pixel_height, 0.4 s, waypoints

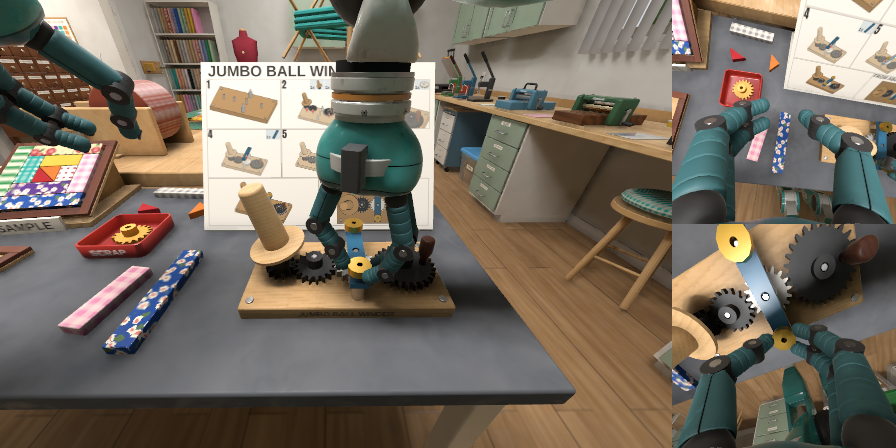R 26 176 202, 0 100 -1, 93 0 -36, 18, tips 0 -19 145, 12 16 146, -12 14 146. L -244 50 265, -1 81 58, 99 -7 10, 31, tips 0 25 146, 12 -24 147, -12 -23 146. Base. Head 0 32. Camera 251, 0 53 85, 100 0 0

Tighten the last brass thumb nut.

R359262074500550499485t500507498i500494498m500495498 L099127201500500500501t500500500i500501500m500500500 B500500500
